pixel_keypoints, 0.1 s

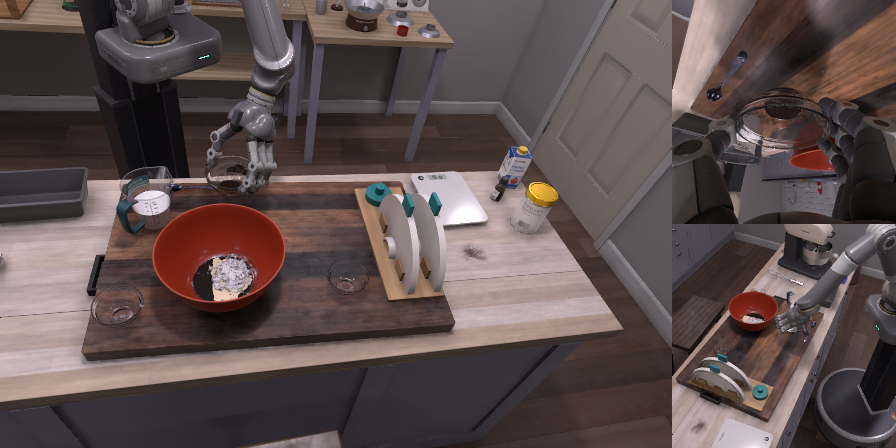R -245 -123 1056, -41 86 32, 79 50 -34, 112, tips 0 -70 176, 30 53 178, 0 66 178, -30 62 178. Base. Camera 852, 12 -69 -72

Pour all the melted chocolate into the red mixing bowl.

R420377519386429511423461522t500521501i500496500m500481500r500485500 B500500500
